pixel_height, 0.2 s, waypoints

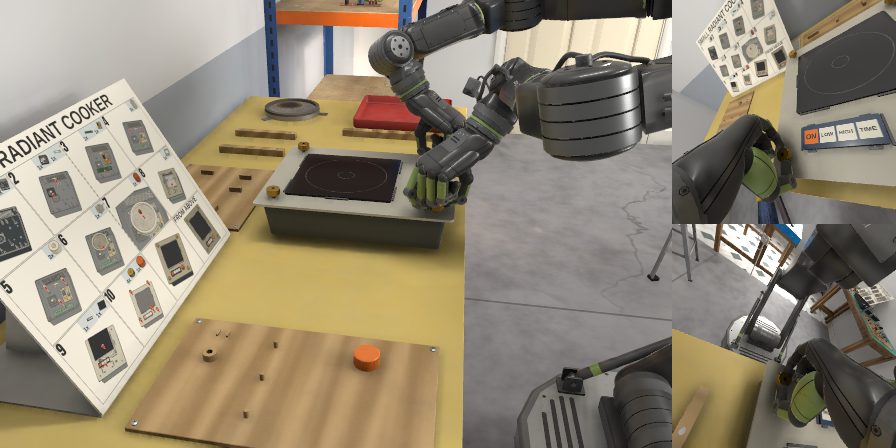R 198 440 1067, 0 100 0, 92 0 -40, 9, tips 17 29 106, 18 63 108, 6 43 74, -10 40 66, -21 39 60. L 160 439 862, 0 100 -1, 96 0 28, 9, tips 17 -31 107, 17 -66 108, 7 -44 74, -10 -40 66, -22 -39 60. Base. Camera 506, 0 47 88, 100 0 0

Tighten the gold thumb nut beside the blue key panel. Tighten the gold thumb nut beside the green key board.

R441161065500500500491t501503498i501496498m500500498r500500498l501500498 L436210066500500500491t500496497i501507497m500500497r500500497l501500497 B501500500
